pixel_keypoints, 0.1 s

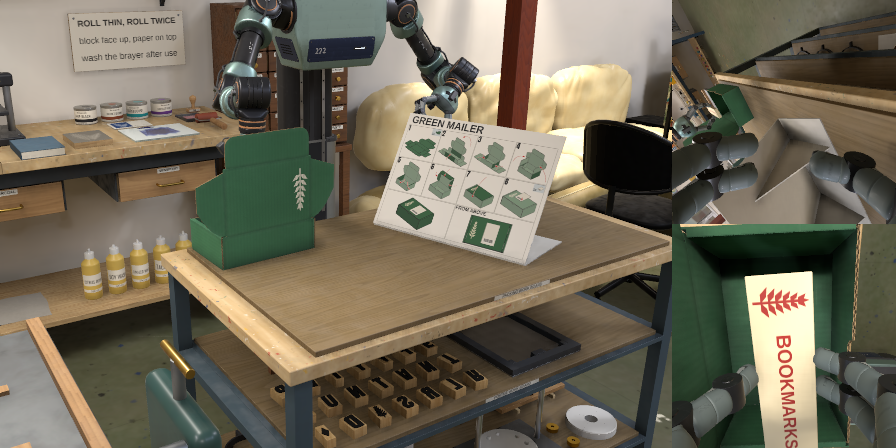R -193 -63 1666, -5 95 31, -58 -28 77, 40, tips 0 -27 145, 12 29 147, -12 30 146. L 265 -281 2118, -52 76 -40, 71 64 28, 34, tips 0 26 129, 12 -25 130, -12 -25 130. Base. Camera 636, 0 -94 -33

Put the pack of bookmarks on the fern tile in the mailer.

R417391502420471505411464498t500511497i500488497m500494499 L609312500597365501582343499t500500500i500500500m500500500 B500500500
